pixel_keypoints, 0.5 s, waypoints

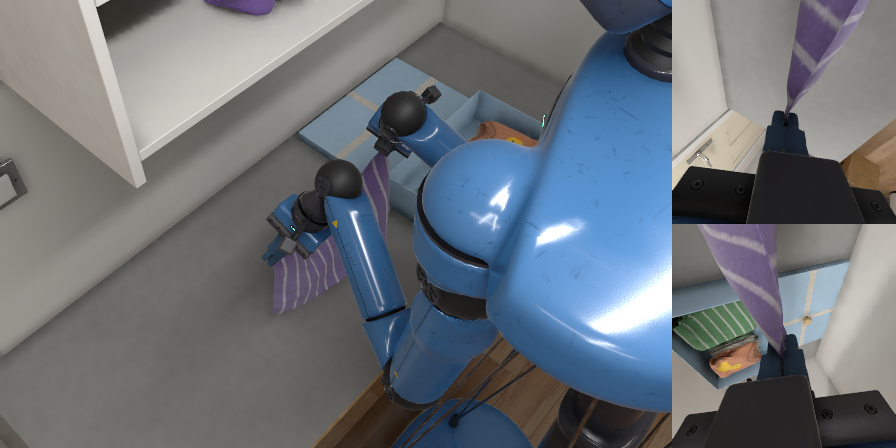R 107 -162 1429, -2 10 100, -81 -59 4, 6. L -112 56 1286, -52 54 67, 69 72 -4, 2. Base. Camera 1333, 1 -61 -79

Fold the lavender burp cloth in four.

R565357507561386506553377506 L471482491441546489435535491 B500500500
